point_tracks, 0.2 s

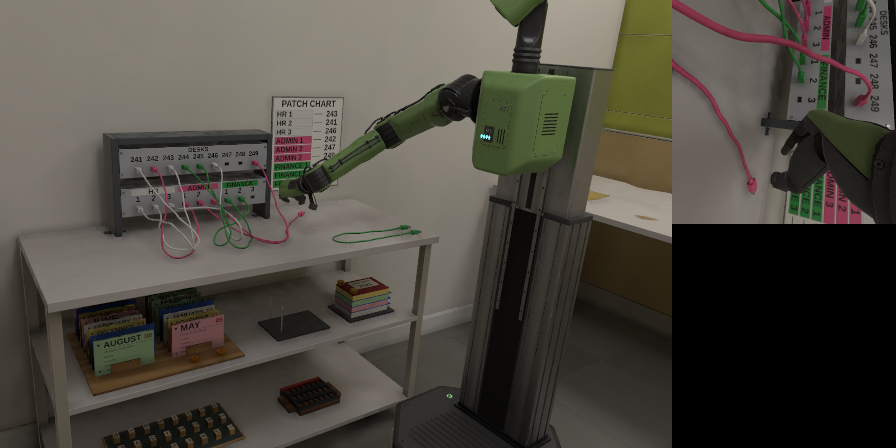R -144 -78 1978, 8 33 94, -98 -16 14, 17, tips 15 24 124, 15 70 126, 6 43 74, -10 40 66. Base. Camera 1352, 7 -95 -30
0: (287.3, 186.6, 1.865)
1: (298.2, 201.0, 1.975)
2: (287.7, 199.3, 1.980)
3: (0.015, 0.024, 0.124)
4: (0.015, 0.070, 0.126)
5: (0.006, 0.043, 0.074)
6: (-0.010, 0.040, 0.066)
base: (0.000, 0.000, 0.000)

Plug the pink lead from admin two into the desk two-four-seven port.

0: (287.5, 186.4, 1.865)
1: (298.3, 200.9, 1.975)
2: (287.9, 199.1, 1.981)
3: (0.016, 0.024, 0.124)
4: (0.015, 0.070, 0.125)
6: (-0.010, 0.040, 0.065)
